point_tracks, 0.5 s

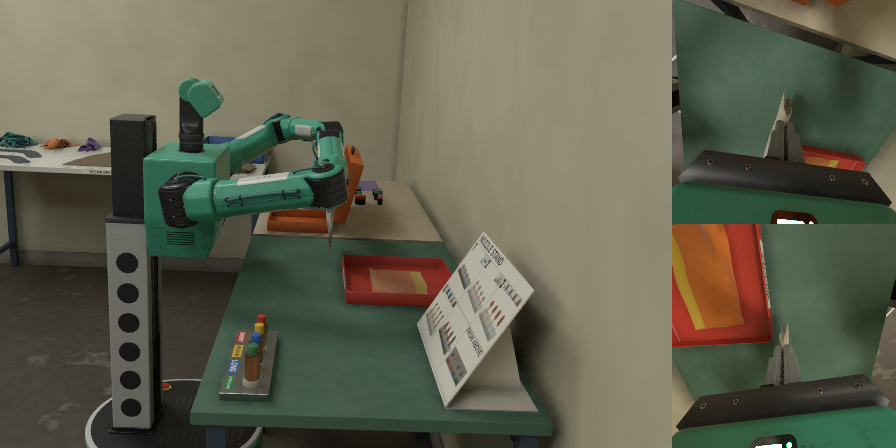R -17 -49 2130, 1 97 25, -99 4 -11, 2. L -18 -107 2339, 1 97 26, 99 -4 10, 2. Base. Camera 713, 5 -96 -26
0: (328.9, 169.5, 2.100)
1: (333.0, 207.3, 2.132)
2: (325.9, 207.5, 2.129)
10: (329.2, 157.2, 2.308)
11: (332.9, 191.7, 2.340)
12: (326.4, 191.9, 2.338)
base: (0.000, 0.000, 0.000)

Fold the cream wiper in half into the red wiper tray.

0: (346.0, 173.4, 2.054)
1: (350.8, 211.8, 2.085)
2: (344.3, 212.3, 2.083)
10: (344.5, 160.6, 2.261)
11: (348.8, 195.7, 2.293)
12: (342.9, 196.1, 2.291)
